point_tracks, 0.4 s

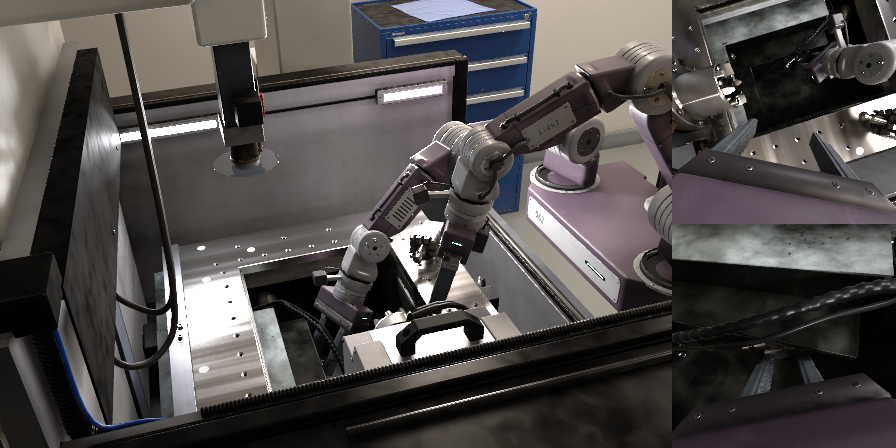R -30 276 1357, -37 92 16, -64 -37 67, 37. L 176 111 1158, -18 83 53, 27 -48 84, 90. Camera 1728, -6 -85 -52
0: (342.0, 308.1, 1.338)
1: (328.9, 369.8, 1.338)
2: (310.9, 355.1, 1.377)
10: (458.6, 230.1, 1.095)
11: (443.3, 271.0, 1.204)
12: (433.9, 307.1, 1.112)

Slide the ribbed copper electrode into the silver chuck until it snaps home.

0: (343.5, 304.8, 1.338)
1: (331.6, 365.5, 1.345)
2: (316.3, 353.9, 1.376)
10: (458.5, 230.3, 1.094)
11: (437.1, 275.1, 1.190)
12: (440.1, 302.8, 1.125)
